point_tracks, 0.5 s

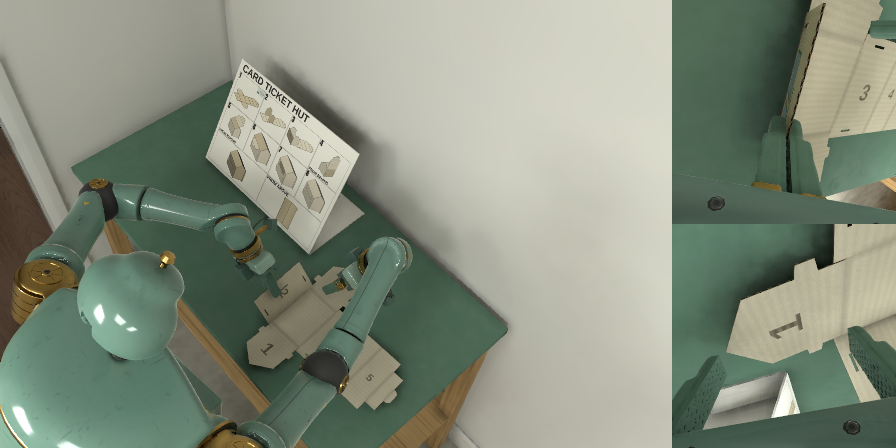R 19 123 1670, -46 27 85, -69 50 -53, 100. L -141 153 1634, 39 74 54, 59 25 -77, 1. Base. Camera 1483, 4 -58 -81
0: (368.5, 264.2, 1.569)
1: (360.3, 262.0, 1.702)
2: (325.2, 289.7, 1.639)
10: (249.3, 252.0, 1.569)
11: (275.8, 291.2, 1.626)
12: (271.0, 288.3, 1.642)
base: (0.000, 0.000, 0.000)

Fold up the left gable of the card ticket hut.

0: (367.1, 265.1, 1.573)
1: (359.3, 262.5, 1.707)
2: (323.9, 290.1, 1.644)
10: (249.5, 252.1, 1.569)
11: (275.9, 291.3, 1.626)
12: (271.2, 288.5, 1.642)
